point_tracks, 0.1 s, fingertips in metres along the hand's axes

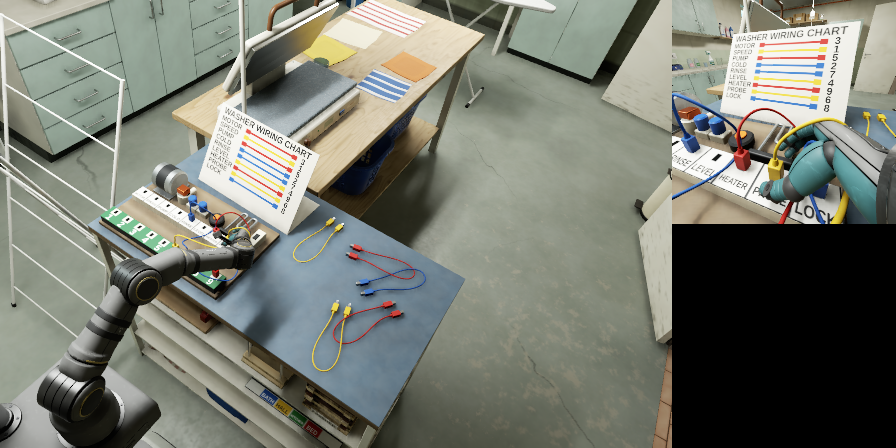R -335 44 1517, -68 14 72, 55 -57 62, 45, tips 13 10 105, 18 68 106, 3 68 106. Base. Camera 2156, 12 -67 -73
0: (250.1, 232.2, 1.431)
1: (222.2, 242.8, 1.497)
2: (236.1, 230.9, 1.537)
3 thumb: (0.013, 0.010, 0.105)
4 index: (0.018, 0.068, 0.106)
5 middle: (0.003, 0.068, 0.106)
base: (0.000, 0.000, 0.000)

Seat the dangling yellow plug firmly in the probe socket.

0: (251.2, 232.9, 1.421)
1: (223.0, 243.6, 1.488)
2: (237.1, 231.5, 1.528)
5 middle: (0.004, 0.068, 0.105)
